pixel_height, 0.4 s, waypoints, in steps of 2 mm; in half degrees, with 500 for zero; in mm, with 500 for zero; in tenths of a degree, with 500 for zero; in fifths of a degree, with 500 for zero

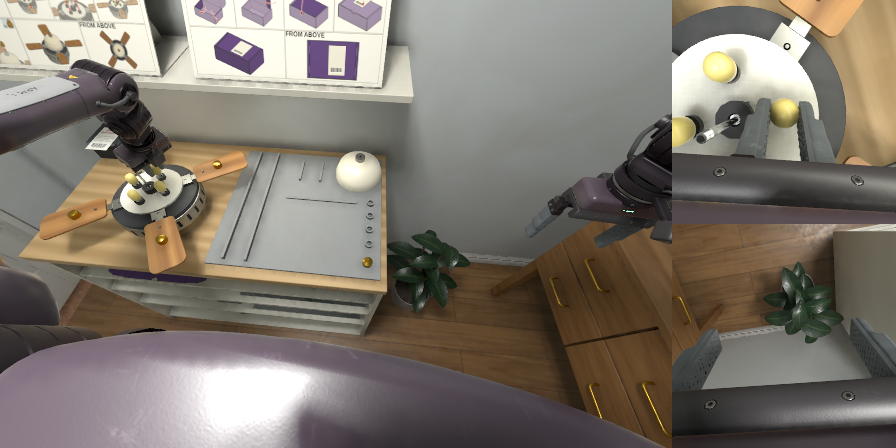R 420 405 238, 0 100 0, -98 0 18, 110. L -504 522 520, -35 91 21, 52 0 86, 22. Base. Head 10 57. Camera 1498, 0 84 54, 100 0 0

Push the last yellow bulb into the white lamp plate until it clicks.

R566234546 L155169484500500500478 B500500500
